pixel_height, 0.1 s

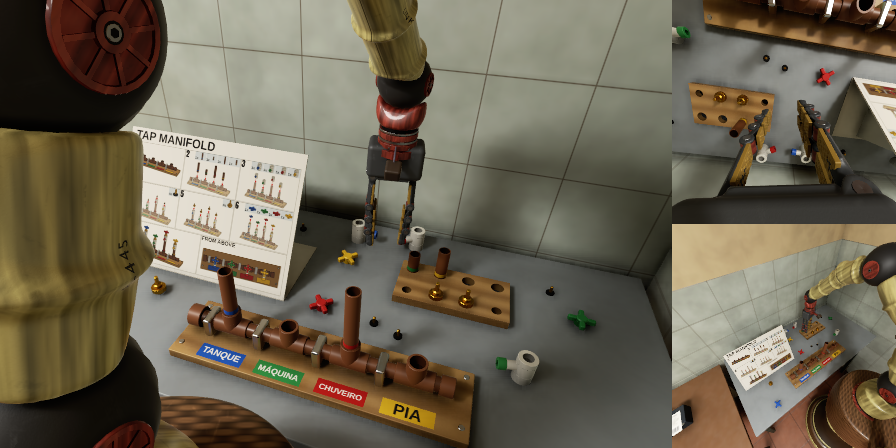R 102 465 654, -2 100 -1, -99 -1 14, 44. Base. Camera 638, 1 57 82, 100 -2 0

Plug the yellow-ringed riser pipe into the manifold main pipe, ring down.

R410230161501500499500 B500500500
